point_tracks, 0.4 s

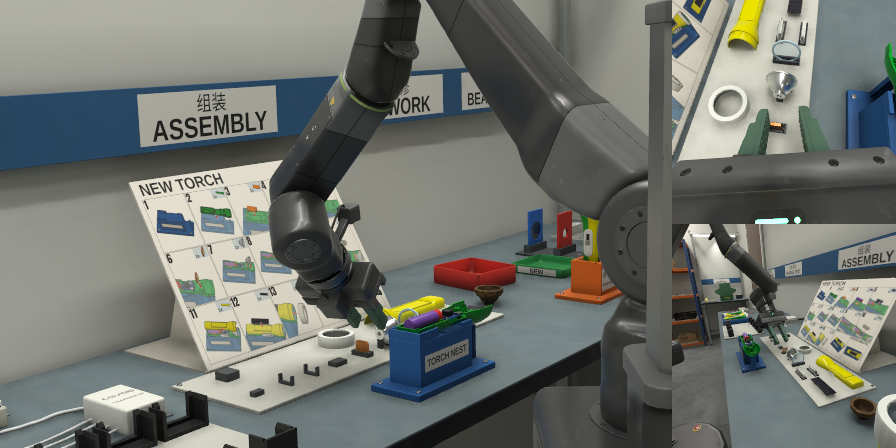R 45 136 1465, 41 57 72, 87 1 -50, 32. Base. Camera 1240, -4 -99 -16
0: (332.0, 273.6, 1.379)
1: (350.3, 317.1, 1.478)
2: (382.3, 319.0, 1.452)
base: (0.000, 0.000, 0.000)

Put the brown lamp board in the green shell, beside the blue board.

0: (313.6, 280.8, 1.394)
1: (343.5, 320.8, 1.490)
2: (371.3, 325.9, 1.456)
